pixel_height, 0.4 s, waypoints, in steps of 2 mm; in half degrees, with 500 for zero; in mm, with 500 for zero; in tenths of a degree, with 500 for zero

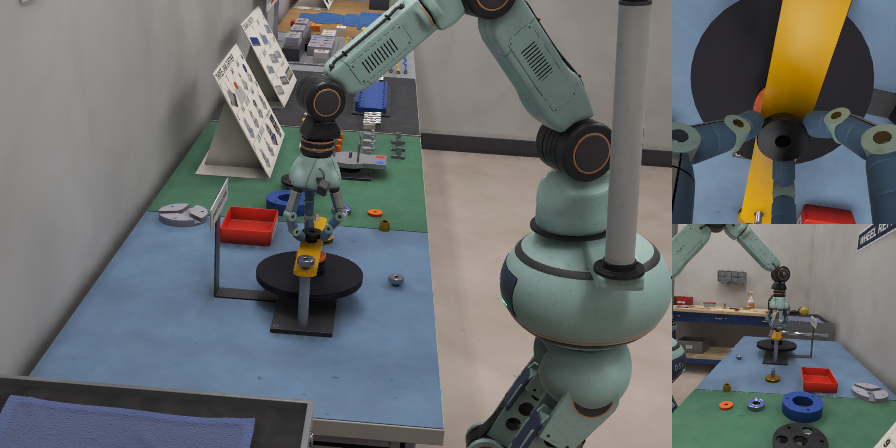R -6 649 1656, -1 100 -1, -94 -1 35, 32, tips 0 -25 146, 20 12 146, -20 12 146. Base. Camera 1648, 2 36 93, 100 -6 0

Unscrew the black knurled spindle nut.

R311230500500399500485t500511495i487490494m515492492
